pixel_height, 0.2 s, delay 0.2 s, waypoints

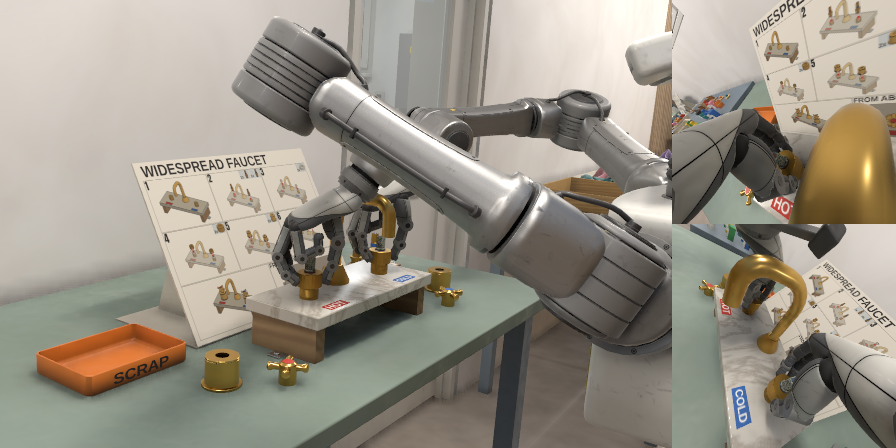R 95 316 1278, 1 100 1, -99 1 -17, 31, tips 15 27 134, 26 74 136, 7 75 135, -11 45 63. L -24 317 1113, 0 100 1, 99 0 17, 32, tips 14 -26 134, 26 -73 136, 7 -74 134, -11 -45 62. Base. Camera 428, 1 21 98, 100 -5 0

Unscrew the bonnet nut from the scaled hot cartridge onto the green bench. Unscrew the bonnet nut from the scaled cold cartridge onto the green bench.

R380249116498496501486t501518495i498491498m500493498r500501498 L309271116499496501486t500485496i499510497m499505498r499498498 B500500500
